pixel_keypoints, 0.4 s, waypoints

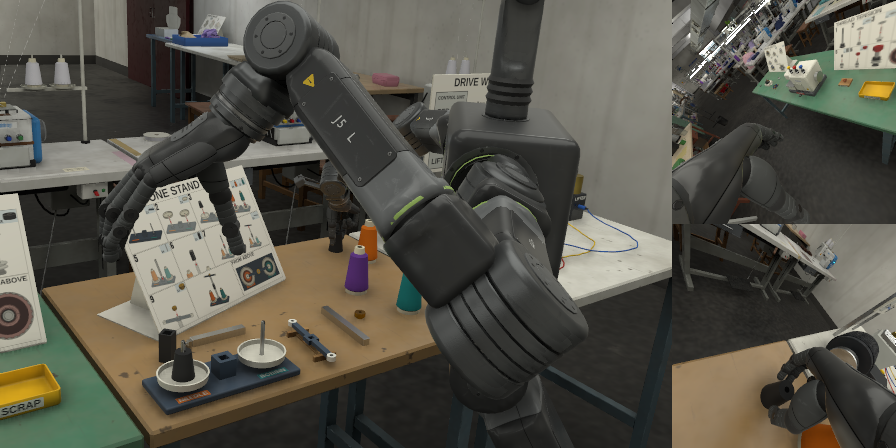R 0 36 1981, -7 94 33, 31 -29 91, 38, tips 15 20 124, 24 73 125, 6 73 125, -10 40 66, -21 39 60. L -158 19 712, -7 94 33, 99 1 16, 96, tips 15 12 123, 21 -106 124, 4 -106 125, -13 -107 122, -28 -104 102. Base. Camera 711, 7 -94 -32

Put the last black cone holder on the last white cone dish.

R502456500497522503501514497t500507500i500492500m500492500r500500500l500500500 L341350500 B500500500
